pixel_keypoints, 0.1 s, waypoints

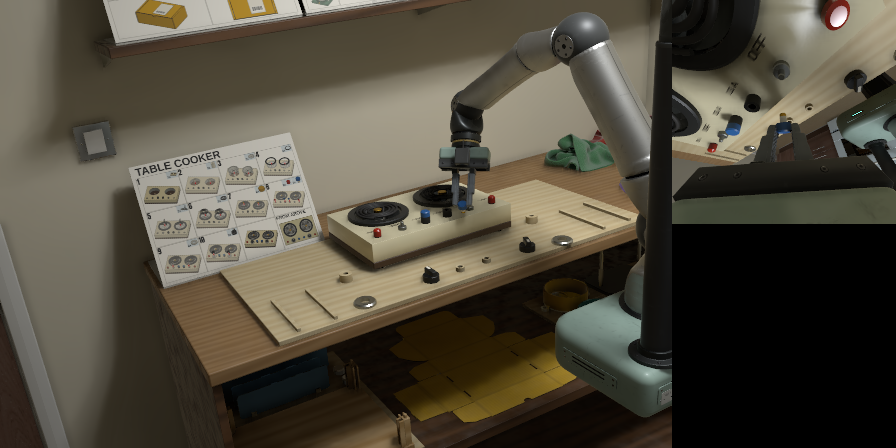R 289 -53 1595, -7 99 -11, 94 3 -33, 20. Base. Camera 690, -11 -93 -36

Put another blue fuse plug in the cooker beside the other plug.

R615382541606446515614446519 B500500499
